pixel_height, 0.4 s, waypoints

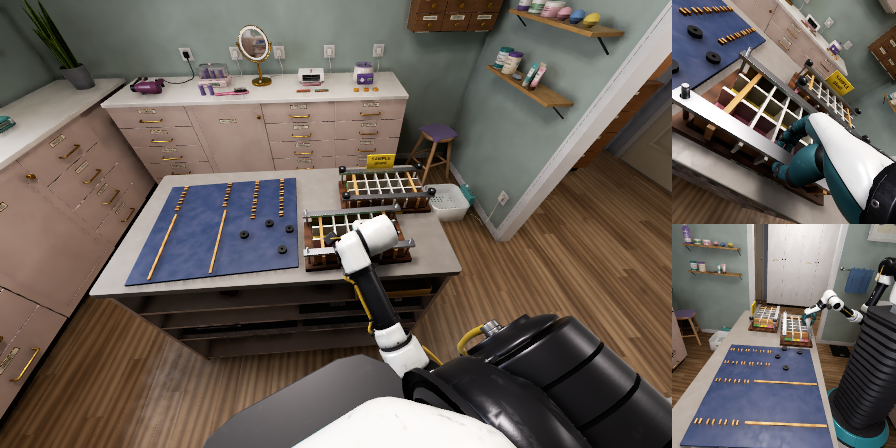R 70 594 435, 2 100 2, -8 -2 100, 19, tips 15 29 124, 24 63 125, 7 64 125, -10 43 56, -22 42 51. Base. Head -26 48. Camera 674, 0 75 67, 100 0 0

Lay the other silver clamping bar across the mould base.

R359246082500500500519t500491500i500511500m500509500r500500504l501497503 B500500500 E502500
